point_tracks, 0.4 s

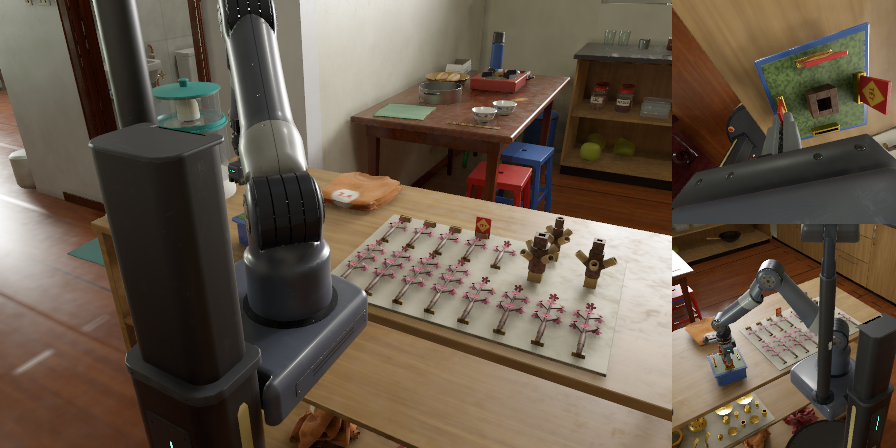R -205 -50 1356, 4 90 44, 67 -35 66, 3. Base. Camera 1449, -3 -90 -44
0: (249.5, 158.5, 1.303)
1: (251.1, 204.7, 1.348)
2: (258.0, 201.8, 1.363)
base: (0.000, 0.000, 0.000)

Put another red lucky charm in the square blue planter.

0: (249.5, 158.8, 1.303)
1: (248.3, 206.2, 1.342)
2: (260.9, 200.8, 1.370)
